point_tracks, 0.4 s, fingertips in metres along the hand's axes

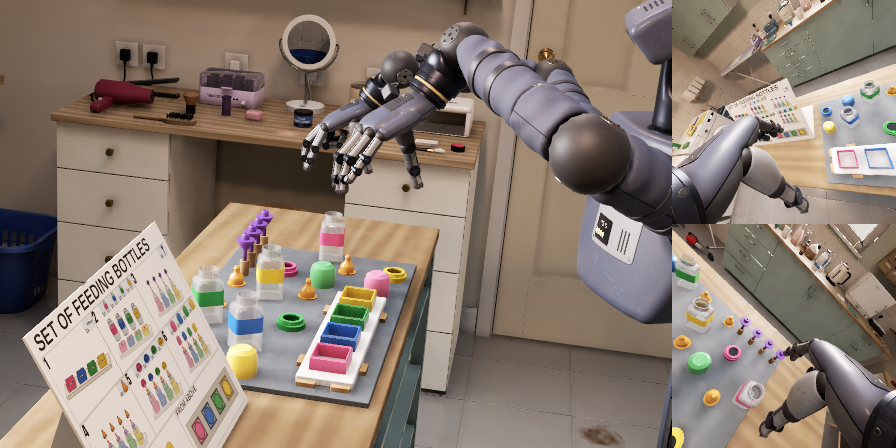R 3 -113 2179, -7 95 31, -100 -7 0, 96, tips 15 -12 123, 23 106 124, 6 106 125, -10 40 66, -21 39 60. L 60 -60 1594, -7 95 32, 96 -2 29, 96, tips 15 12 123, 21 -106 124, 4 -106 125, -13 -107 122, -28 -104 102. Camera 784, 7 -95 -32
0: (341.1, 104.6, 2.141)
1: (366.4, 167.3, 2.179)
2: (306.9, 162.9, 2.179)
3 thumb: (0.015, -0.012, 0.123)
4 index: (0.023, 0.106, 0.124)
5 middle: (0.006, 0.106, 0.125)
6 ring: (-0.010, 0.040, 0.066)
7 little: (-0.021, 0.039, 0.060)
10: (384.6, 97.9, 1.557)
11: (415.6, 180.1, 1.611)
12: (338.4, 181.2, 1.578)
13 thumb: (0.015, 0.012, 0.123)
14 index: (0.021, -0.106, 0.124)
15 middle: (0.004, -0.106, 0.125)
16 ring: (-0.013, -0.107, 0.122)
17 little: (-0.028, -0.104, 0.102)

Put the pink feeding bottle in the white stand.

0: (340.3, 114.4, 2.147)
1: (361.5, 176.4, 2.185)
2: (310.1, 172.6, 2.185)
3 thumb: (0.015, 0.000, 0.124)
4 index: (0.023, 0.091, 0.125)
5 middle: (0.006, 0.094, 0.125)
6 ring: (-0.010, 0.040, 0.067)
10: (384.6, 98.0, 1.556)
11: (415.6, 180.3, 1.611)
12: (338.4, 181.3, 1.578)
